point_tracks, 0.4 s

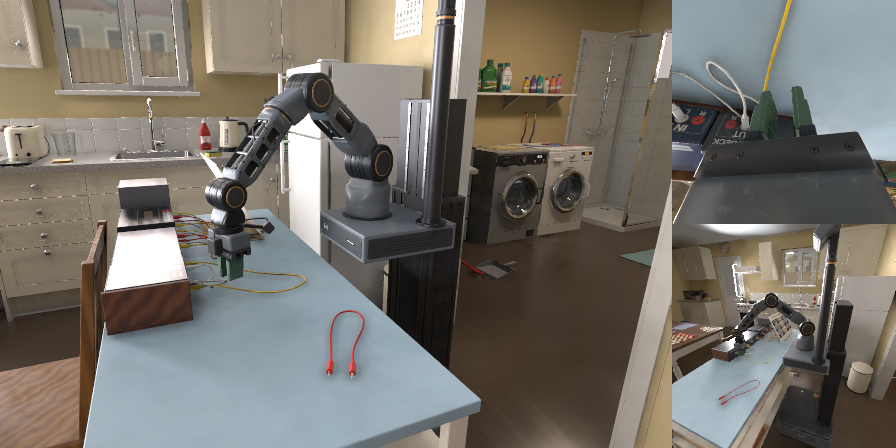R -248 114 1003, -1 96 29, 72 21 -66, 22. Base. Camera 472, 1 -96 -28
0: (227.3, 222.6, 0.968)
1: (225.6, 268.5, 1.017)
2: (235.3, 273.5, 0.990)
base: (0.000, 0.000, 0.000)

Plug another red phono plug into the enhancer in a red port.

0: (253.9, 235.1, 0.888)
1: (249.2, 285.4, 0.932)
2: (263.8, 289.7, 0.912)
